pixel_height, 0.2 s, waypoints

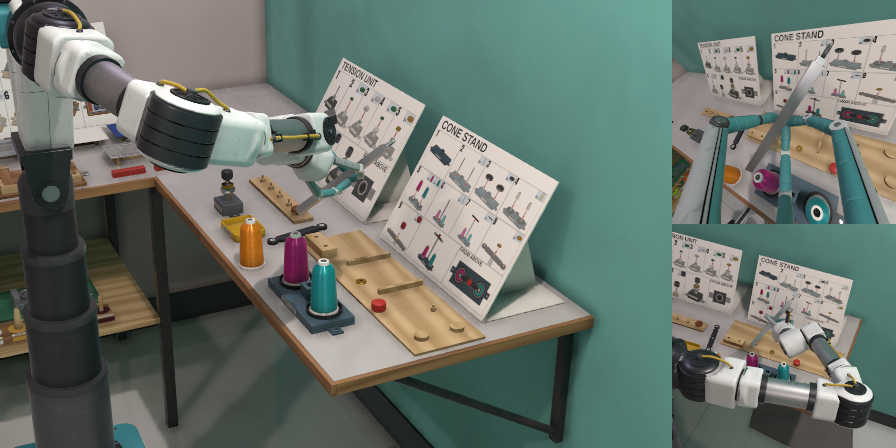R 24 784 1939, 43 53 73, 40 62 -68, 9, tips 0 -17 199, 5 6 197, -5 6 197. Base. Camera 1037, 0 41 91, 100 0 0

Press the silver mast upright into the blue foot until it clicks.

R345176254503492494491t500518494i491486495m507487495 B500499500
